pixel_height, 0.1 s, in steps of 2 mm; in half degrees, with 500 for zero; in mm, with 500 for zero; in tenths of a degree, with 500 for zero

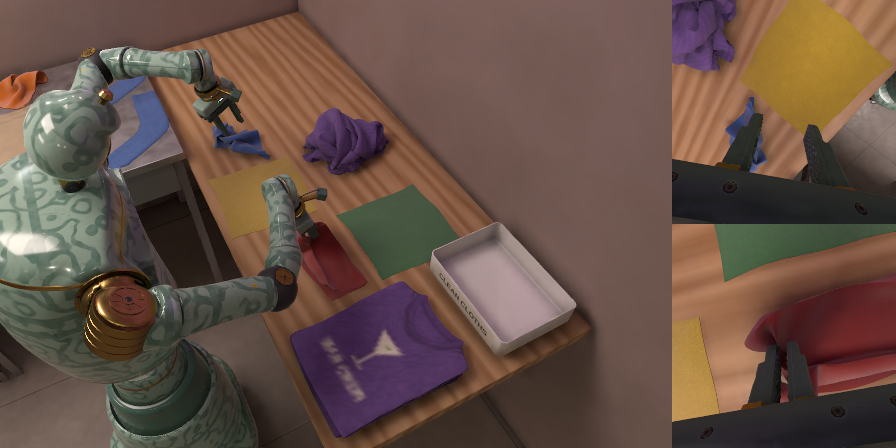R -102 1135 929, 31 94 16, 46 0 -89, 8. L -311 931 1139, 23 96 13, -64 25 -72, 44. Base. Camera 1984, -3 77 64, 100 3 0

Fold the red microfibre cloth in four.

R312227438500500500497 L231124527 B500500500
